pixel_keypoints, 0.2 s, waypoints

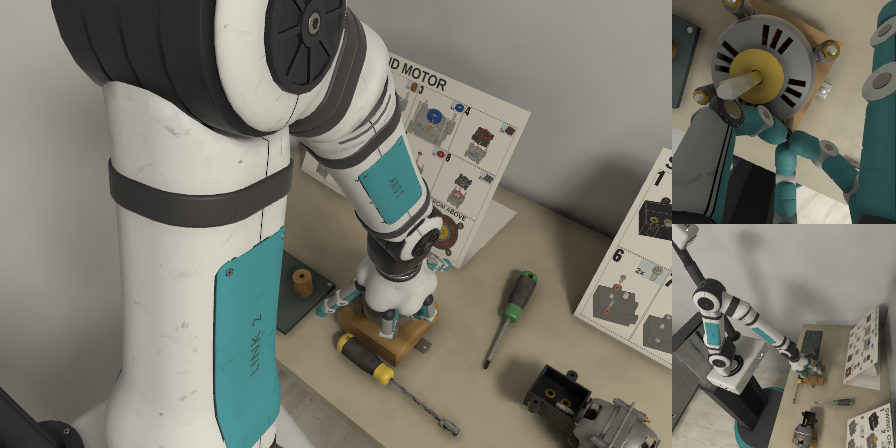R 85 123 835, 5 50 86, 35 80 -49, 5, tips 0 -10 134, 100 -33 140, 9 7 134, -5 9 134, -100 -33 140. Base. Camera 817, -6 -69 -73

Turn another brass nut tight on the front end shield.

R559570501552609503559635500t500499500i500500500m498501500r498500500l501501501 B500500500
